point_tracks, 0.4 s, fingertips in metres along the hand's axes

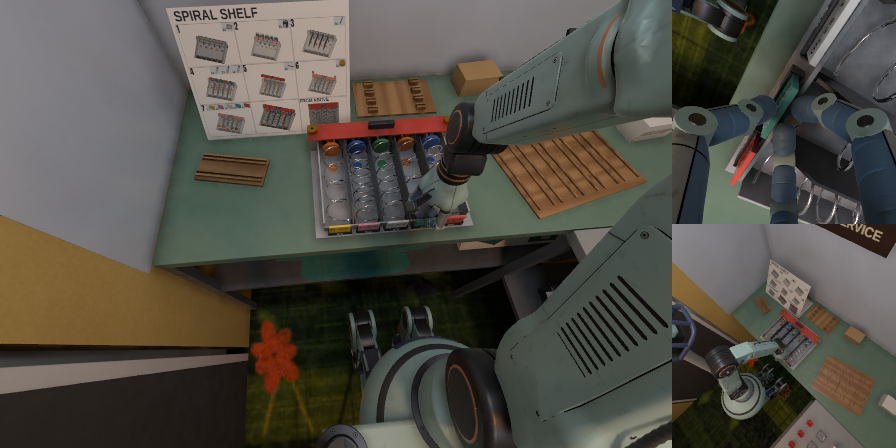R 212 -17 615, -1 50 87, -9 -86 50, 14, tips 0 -15 146, 12 8 146, -13 7 146. Base. Camera 602, 0 -43 -90
0: (445.2, 182.9, 0.511)
1: (427.8, 221.7, 0.607)
2: (424.1, 209.4, 0.623)
3 thumb: (0.000, -0.015, 0.146)
4 index: (0.012, 0.008, 0.146)
5 middle: (-0.013, 0.007, 0.146)
base: (0.000, 0.000, 0.000)

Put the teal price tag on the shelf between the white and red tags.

0: (460.0, 158.0, 0.445)
1: (441.0, 209.2, 0.537)
2: (431.4, 189.1, 0.562)
3 thumb: (0.000, -0.027, 0.146)
4 index: (0.024, 0.014, 0.146)
5 middle: (-0.024, 0.013, 0.146)
